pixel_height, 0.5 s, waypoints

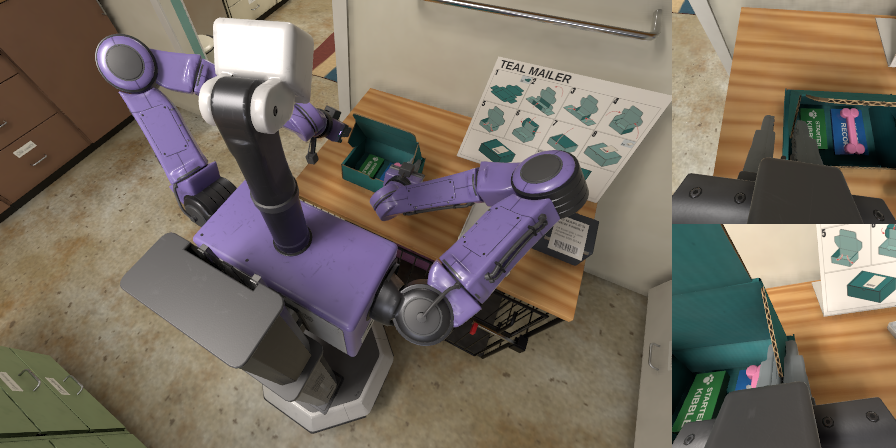R 183 689 623, 45 29 84, 88 -1 -47, 6. L -22 612 700, 39 69 61, 79 8 -60, 22. Base. Camera 798, -6 85 53, 100 7 0

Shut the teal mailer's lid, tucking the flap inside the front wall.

R414164108499500500494 L348096247512595570500
